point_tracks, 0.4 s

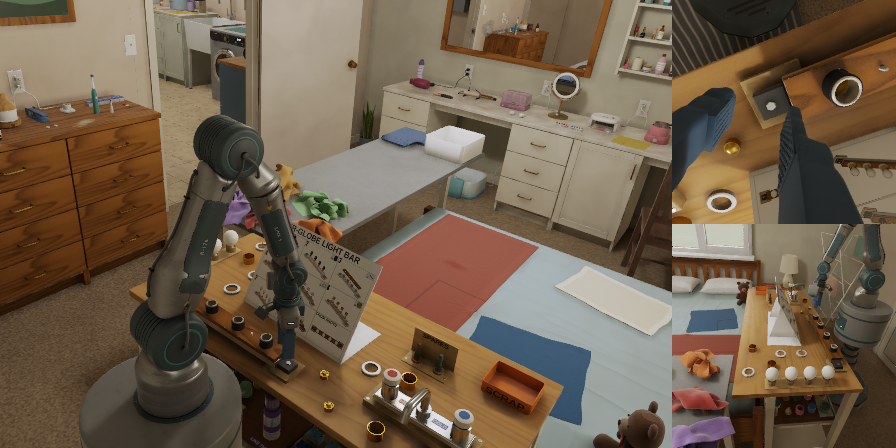R -139 312 1446, -11 82 56, -25 -57 78, 44. Base. Camera 1863, 7 -88 -46
0: (285.5, 306.9, 1.378)
1: (285.1, 348.7, 1.421)
2: (281.0, 331.0, 1.471)
base: (0.000, 0.000, 0.000)

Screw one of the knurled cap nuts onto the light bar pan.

0: (317.2, 337.8, 1.323)
1: (319.4, 379.7, 1.368)
2: (304.0, 363.8, 1.406)
